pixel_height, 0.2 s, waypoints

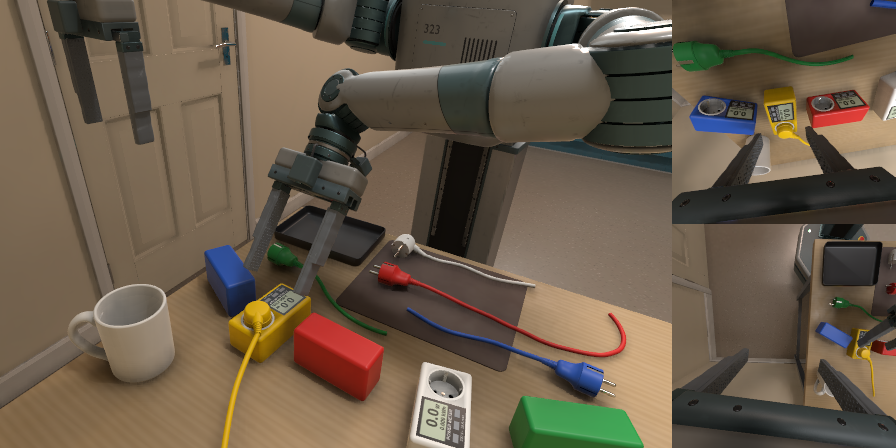R -311 184 594, 0 100 0, 80 0 -59, 128. L -63 338 456, -34 79 -51, 83 0 -56, 78. Camera 434, 3 49 87, 100 -5 0

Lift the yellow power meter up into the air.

R115123250500500500500 L275279088
